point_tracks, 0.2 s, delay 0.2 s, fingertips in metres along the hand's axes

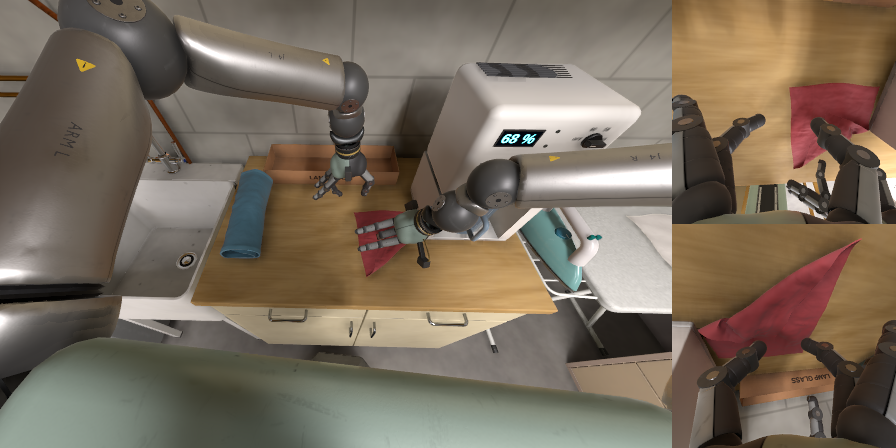R 156 30 625, -25 23 94, -95 14 -29, 40, tips 0 -30 145, 23 103 129, 0 28 147, -23 100 132. L 41 -94 658, 8 54 84, 100 -1 -10, 53, tips 0 41 145, 23 -98 133, 0 -30 147, -23 -98 133. Base. Head 6 54. Camera 597, 0 -59 -81
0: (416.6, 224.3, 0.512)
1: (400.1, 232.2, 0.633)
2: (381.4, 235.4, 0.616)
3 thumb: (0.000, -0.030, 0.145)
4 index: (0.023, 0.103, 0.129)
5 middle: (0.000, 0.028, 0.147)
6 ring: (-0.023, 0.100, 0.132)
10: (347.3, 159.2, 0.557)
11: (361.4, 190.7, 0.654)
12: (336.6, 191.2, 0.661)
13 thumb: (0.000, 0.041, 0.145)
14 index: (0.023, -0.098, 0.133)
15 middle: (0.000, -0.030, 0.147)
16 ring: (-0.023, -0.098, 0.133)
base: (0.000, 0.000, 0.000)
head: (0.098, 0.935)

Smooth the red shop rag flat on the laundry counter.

0: (406.9, 220.4, 0.538)
1: (392.6, 227.2, 0.660)
2: (374.4, 230.2, 0.643)
6 ring: (-0.023, 0.103, 0.129)
10: (369.8, 173.9, 0.586)
11: (373.2, 202.4, 0.686)
12: (357.1, 202.0, 0.688)
13 thumb: (0.000, 0.027, 0.144)
14 index: (0.023, -0.100, 0.131)
15 middle: (0.000, -0.012, 0.143)
16 ring: (-0.023, -0.100, 0.132)
